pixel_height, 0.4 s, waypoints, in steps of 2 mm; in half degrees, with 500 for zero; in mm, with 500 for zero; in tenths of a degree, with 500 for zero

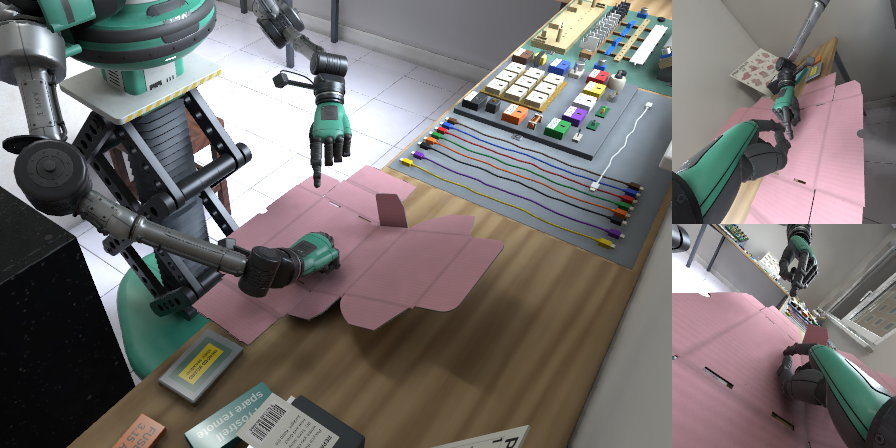R -18 788 747, 24 93 28, 53 -36 77, 0, tips 33 77 95, 29 111 121, 5 41 64, -10 37 59, -22 38 54. L -12 693 938, 2 97 -26, -3 26 97, 0, tips 32 -80 94, 29 -110 122, 5 -40 64, -10 -37 61, -22 -37 58. Base. Camera 1535, 1 67 75, 100 -2 0

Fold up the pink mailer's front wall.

R316275364494501504500t501497503i496481504m500500500r500500500l500500500 L306171411500500500500t500501501i500500500m500500500r500499497l500500496 B500500500
